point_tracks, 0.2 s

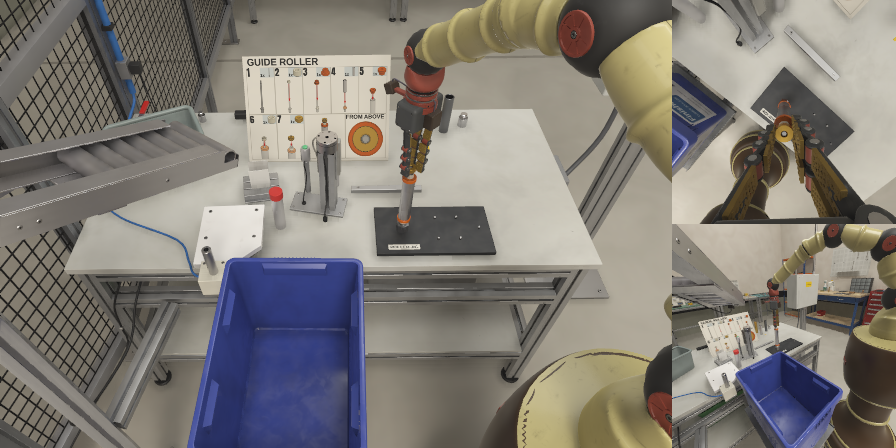R 171 -134 1096, 1 66 75, 73 -52 45, 23. Base. Camera 976, -1 -66 -75
0: (416.3, 120.7, 1.006)
1: (403.7, 168.4, 1.086)
2: (416.1, 159.7, 1.106)
base: (0.000, 0.000, 0.000)

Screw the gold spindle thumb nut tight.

0: (416.0, 121.0, 1.007)
1: (400.5, 168.6, 1.087)
2: (418.7, 159.9, 1.106)
